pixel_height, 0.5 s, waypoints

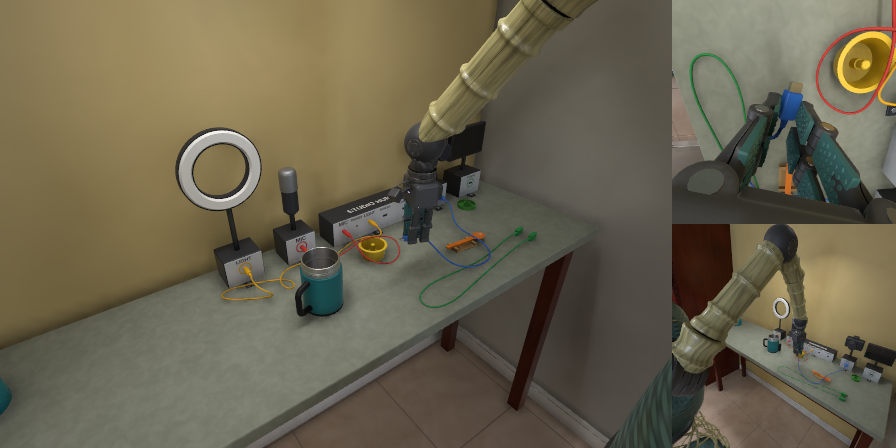R 174 510 810, -1 100 3, -22 -4 97, 18. Base. Camera 624, -2 51 86, 100 4 0

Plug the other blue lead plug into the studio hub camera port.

R421212113520569498482 B500500500
